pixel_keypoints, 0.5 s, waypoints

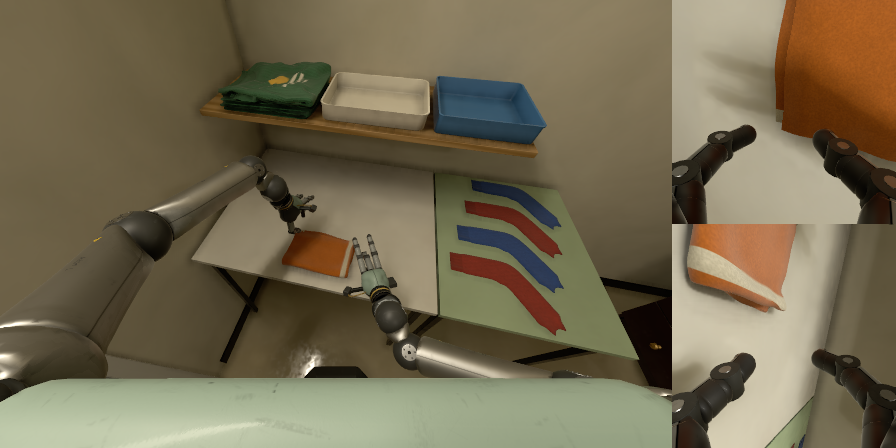R 97 133 773, -16 -40 90, -17 -89 -42, 44, tips 0 -32 145, 23 103 129, 0 30 147, -23 102 129. L -133 -8 869, 19 40 90, -22 91 -36, 44, tips 0 32 145, 23 -102 129, 0 -30 147, -23 -102 129. Base. Head 0 53. Camera 1555, 0 -60 -80

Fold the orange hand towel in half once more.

R552649417534618429531591419t500500500m500500500r500500500 L452473500461505502466486498t500500500i500501500m500499500r500500500 B500500500 E499500
